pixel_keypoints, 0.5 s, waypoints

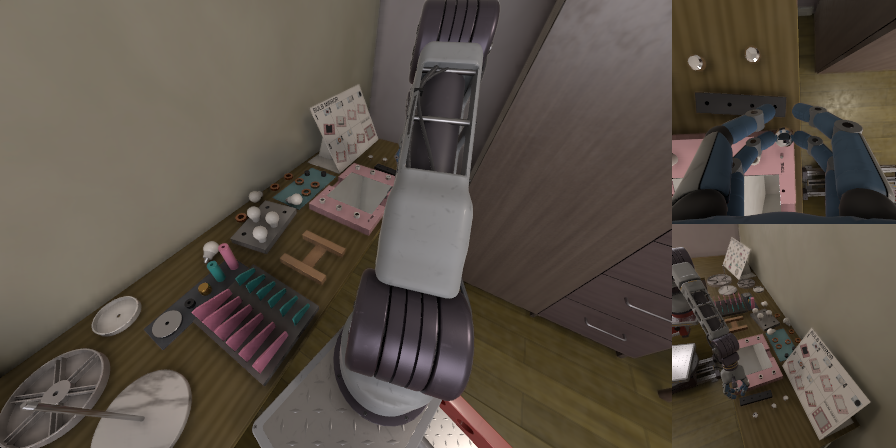R 298 -246 918, 14 53 84, 83 40 -39, 18, tips 18 -17 147, 18 17 146, -18 18 147, -18 -18 147. Base. Camera 571, 0 -70 -72

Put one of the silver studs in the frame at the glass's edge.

R561396425551430436564434436t500500499i500500499m500496499r500504499 B500500500
